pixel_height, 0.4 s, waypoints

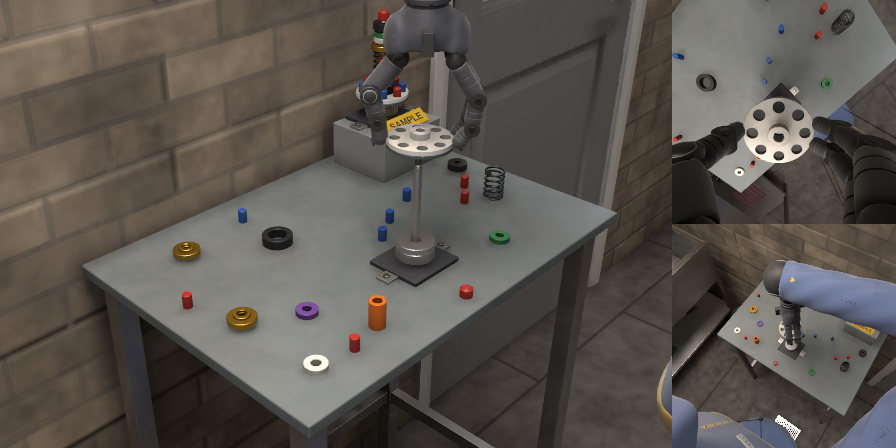R 117 473 1078, 3 100 1, 100 -2 -5, 85, tips 0 -62 176, 15 46 178, -15 46 178. Camera 686, 0 50 87, 100 1 0

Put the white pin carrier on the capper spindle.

R424153179500500500485t500513500i500490499m500490499
